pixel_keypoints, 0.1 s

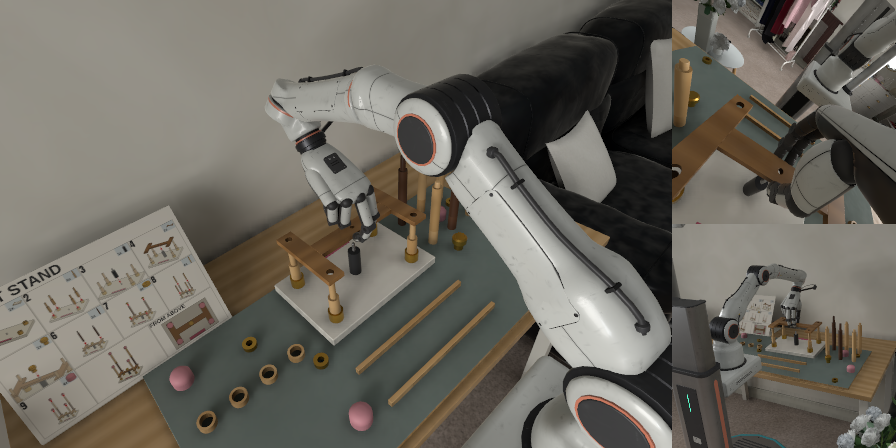R 36 4 911, 9 76 64, 66 44 -61, 35, tips 22 38 176, 34 94 178, 9 95 177, -14 60 80, -31 59 72. Base. Camera 781, -9 -76 -65

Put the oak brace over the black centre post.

R511438503509497500520509511t501517496i499491498m500492497r500500500l501500500 B500500500
